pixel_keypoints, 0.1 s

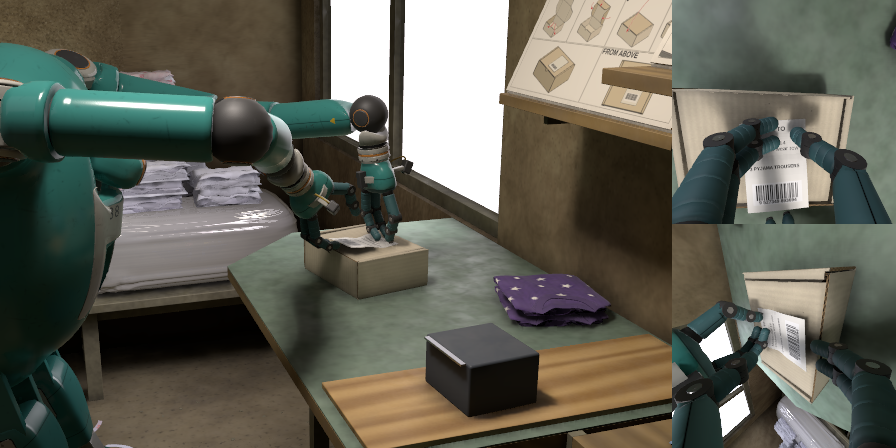R 11 3 1635, 50 51 70, -60 79 -14, 60, tips 0 -38 146, 12 37 147, -12 43 146. L 95 18 1690, 14 95 29, 49 18 -85, 11, tips 0 15 146, 12 -14 146, -12 -12 146. Base. Camera 571, 0 -96 -27

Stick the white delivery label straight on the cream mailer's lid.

R468448496515473497487526496t500496500i500504500m500498501 L539431503553522501542517505t500500501i500500500m500485505 B500500500
